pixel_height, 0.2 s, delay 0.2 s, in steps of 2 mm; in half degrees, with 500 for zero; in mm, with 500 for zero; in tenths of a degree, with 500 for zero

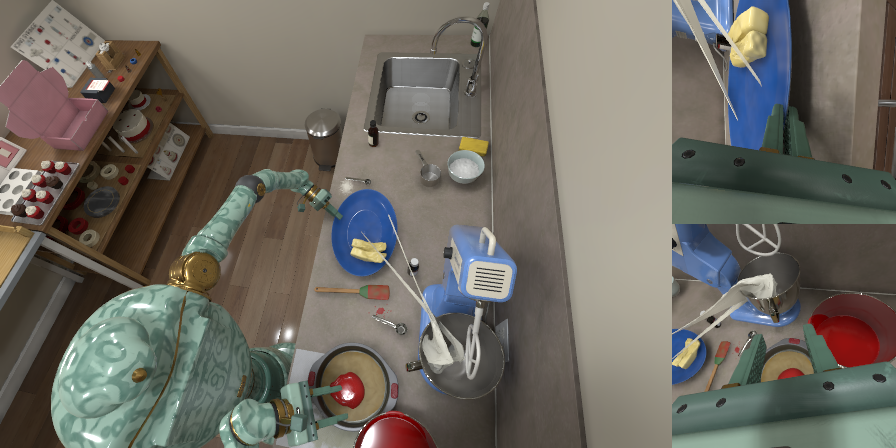R -97 864 6, 80 57 19, 23 0 -97, 46. L -131 1196 660, 69 49 -54, -40 87 27, 5. Base. Camera 2130, -10 88 46, 99 12 0

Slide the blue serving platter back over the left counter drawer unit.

R337402633 L338216466503499498513 B500500500
